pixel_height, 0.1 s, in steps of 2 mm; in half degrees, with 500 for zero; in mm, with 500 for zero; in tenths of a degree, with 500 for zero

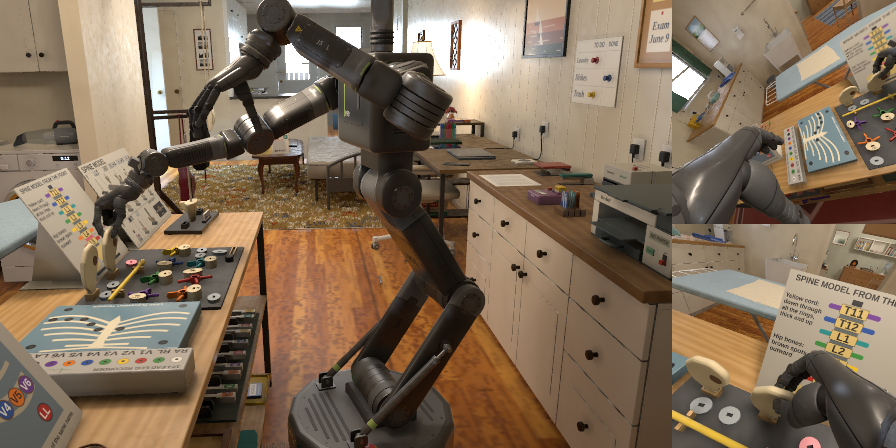R -603 411 1398, 1 91 -42, -100 -1 -4, 4, tips 15 37 124, 24 56 125, 6 56 125, -10 41 58, -21 40 52. L -208 112 1071, 0 100 0, 95 0 31, 96, tips 15 12 123, 21 -106 124, 4 -106 125, -13 -107 122, -28 -104 102. Base. Camera 1297, 0 27 96, 100 2 0

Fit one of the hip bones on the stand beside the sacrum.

R108230446500500500496t503525490i498489496m499488494r499501498l500500499 L227129592500500500500 B500500500
